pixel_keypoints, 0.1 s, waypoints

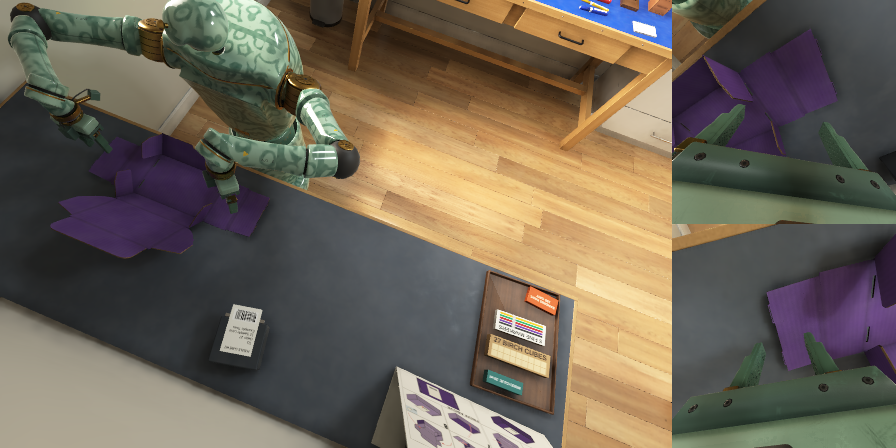R -720 -238 1027, -3 43 90, 93 33 -13, 55. L -304 -88 940, -20 38 90, 43 86 -27, 104. Base. Camera 1780, 10 -38 -92

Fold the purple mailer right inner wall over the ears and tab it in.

R235337501253375500270384503 L383414495392481491383418500 B500500500
